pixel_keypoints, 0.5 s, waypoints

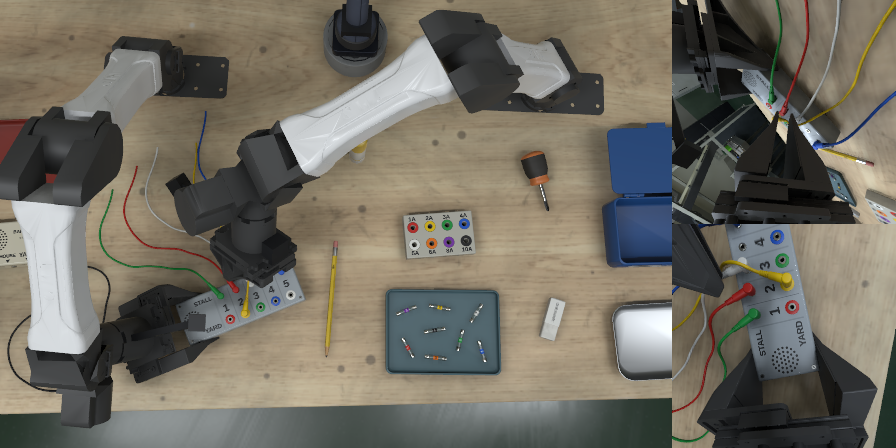R -194 139 971, 49 -2 87, 34 92 -17, 65. L -148 66 933, -9 76 64, 66 -44 61, 15. Camera 1000, 0 -16 -99

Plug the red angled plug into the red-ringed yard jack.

R309657500361603499376674500 L394482514
